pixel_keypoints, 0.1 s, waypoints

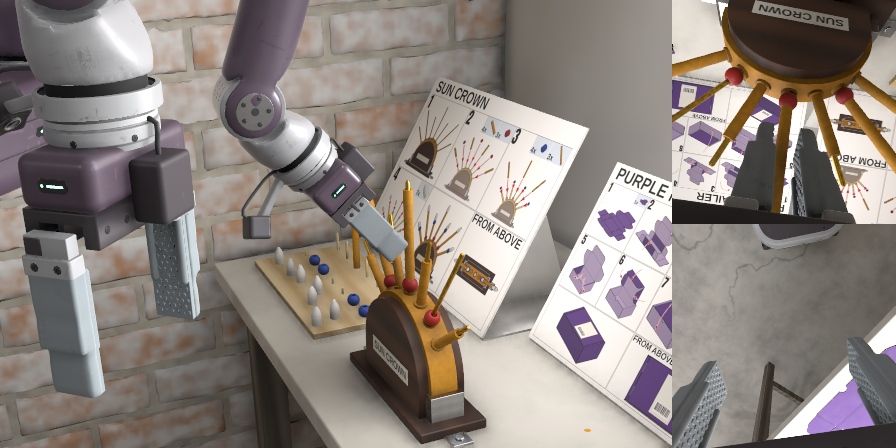R -124 66 557, 5 94 34, 38 -33 86, 94. L 56 20 1012, 64 63 45, -33 -30 90, 18. Base. Camera 1317, -5 -94 -34

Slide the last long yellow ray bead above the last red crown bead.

R268375499236727499344604499 L441413519506508520520525517 B500500500
